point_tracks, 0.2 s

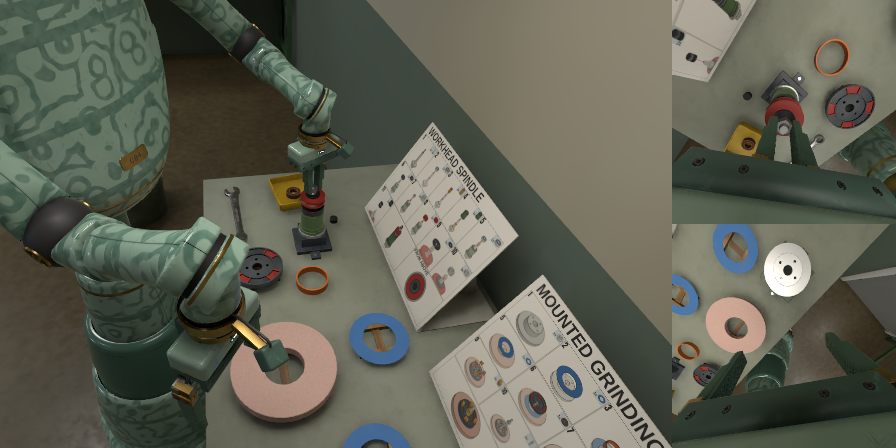R -139 194 571, -6 74 67, -39 60 -70, 110. L -53 -88 1045, -5 74 67, -76 41 -51, 18. Base. Camera 811, 6 -74 -67
0: (213.9, 319.3, 0.491)
1: (251.9, 336.5, 0.617)
2: (194.2, 422.8, 0.525)
10: (313.2, 140.4, 0.965)
11: (305.7, 188.1, 1.035)
12: (318.6, 182.1, 1.055)
base: (0.000, 0.000, 0.000)

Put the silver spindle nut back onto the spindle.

0: (213.7, 319.2, 0.491)
1: (251.8, 336.4, 0.616)
2: (194.1, 422.7, 0.525)
10: (313.2, 141.6, 0.965)
11: (302.7, 190.3, 1.032)
12: (320.7, 181.9, 1.060)
